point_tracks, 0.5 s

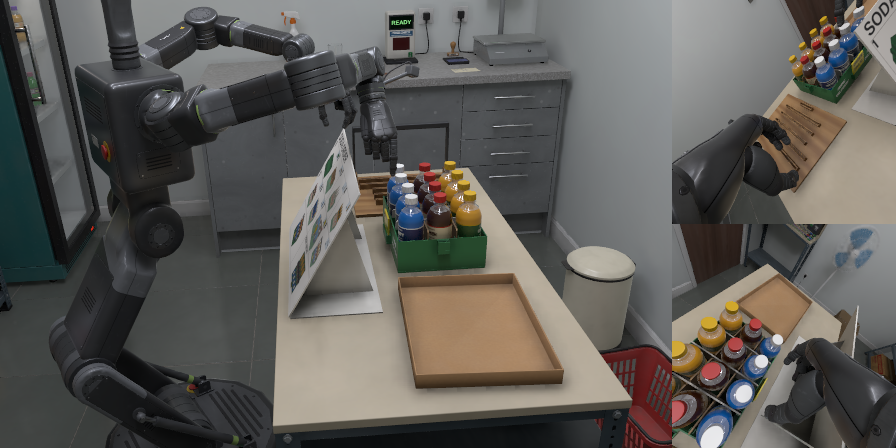R 120 -144 1478, 12 80 59, 14 57 -81, 47, tips 15 4 125, 15 89 125, 6 44 74, -10 40 66, -21 39 60. L 0 -282 1791, 3 90 43, -95 -10 29, 40, tips 15 -19 124, 24 -74 126, 6 -74 125, -10 -41 66, -22 -39 59. Base. Camera 731, -4 -90 -43
0: (383.5, 112.9, 1.408)
1: (384.6, 152.9, 1.505)
2: (390.6, 167.4, 1.451)
3: (0.015, 0.004, 0.125)
4: (0.015, 0.089, 0.125)
5: (0.006, 0.044, 0.074)
6: (-0.010, 0.040, 0.066)
7: (-0.021, 0.039, 0.060)
10: (333.4, 78.2, 1.740)
11: (324.7, 120.8, 1.800)
12: (345.2, 122.0, 1.782)
13: (0.015, -0.019, 0.124)
14: (0.024, -0.074, 0.126)
15: (0.006, -0.074, 0.125)
16: (-0.010, -0.041, 0.066)
17: (-0.022, -0.039, 0.059)
base: (0.000, 0.000, 0.000)

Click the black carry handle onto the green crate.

0: (403.5, 77.9, 1.332)
1: (402.3, 113.8, 1.443)
2: (414.7, 131.1, 1.398)
6: (-0.010, 0.040, 0.065)
10: (360.2, 66.4, 1.785)
11: (350.6, 109.2, 1.837)
12: (371.6, 108.4, 1.837)
13: (0.015, -0.020, 0.124)
16: (-0.010, -0.041, 0.065)
17: (-0.021, -0.039, 0.059)
